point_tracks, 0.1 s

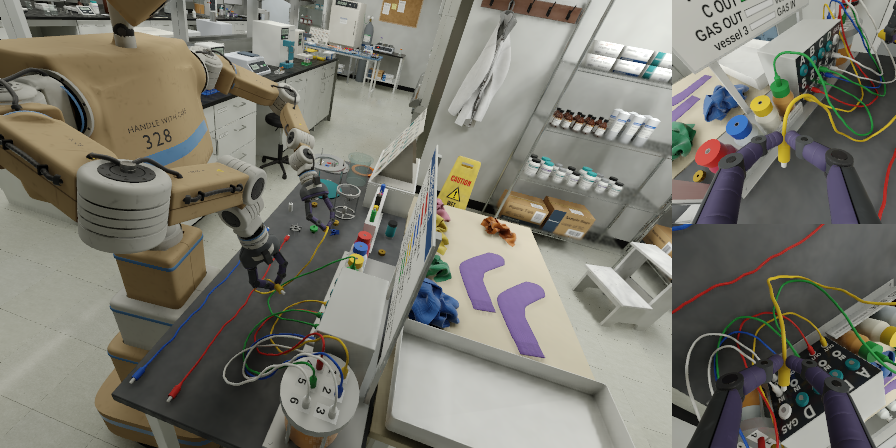R -151 141 762, 13 73 67, 75 -52 42, 2, tips 0 -9 146, 0 9 147. L -32 4 986, 34 92 -19, -91 26 -33, 1, tips 0 9 146, 0 -9 146. Base. Camera 752, 16 -81 -57
0: (258.1, 247.7, 0.682)
1: (269.0, 284.1, 0.757)
2: (276.4, 278.8, 0.766)
3: (0.000, -0.009, 0.146)
4: (0.000, 0.009, 0.147)
10: (312.4, 189.7, 1.010)
11: (321.5, 225.1, 0.983)
12: (327.8, 223.3, 0.990)
13: (0.000, 0.009, 0.146)
14: (0.000, -0.009, 0.146)
base: (0.000, 0.000, 0.000)

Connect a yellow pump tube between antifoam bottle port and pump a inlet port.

0: (279.4, 249.4, 0.719)
1: (290.7, 281.6, 0.799)
2: (295.8, 275.9, 0.809)
3: (0.000, 0.002, 0.141)
4: (0.000, -0.008, 0.139)
10: (319.6, 194.9, 0.995)
11: (335.0, 227.5, 0.953)
12: (340.4, 225.4, 0.963)
13: (0.000, -0.001, 0.141)
14: (0.000, 0.007, 0.139)
